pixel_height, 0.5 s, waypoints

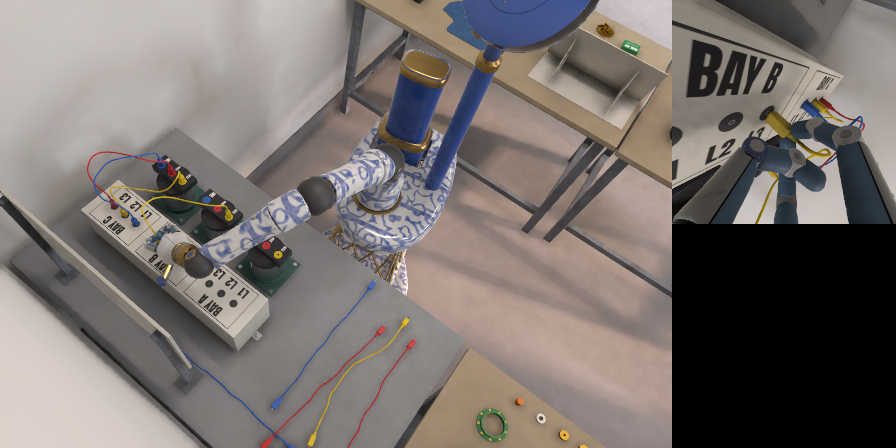R -384 1317 652, -59 60 54, -44 -80 40, 22, tips 0 28 100, 9 11 142, -10 11 142. Base. Camera 1488, 7 87 48, 100 -8 0

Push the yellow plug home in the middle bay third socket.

R157237178499500498479t500500500i484490490m515492492 B500500500
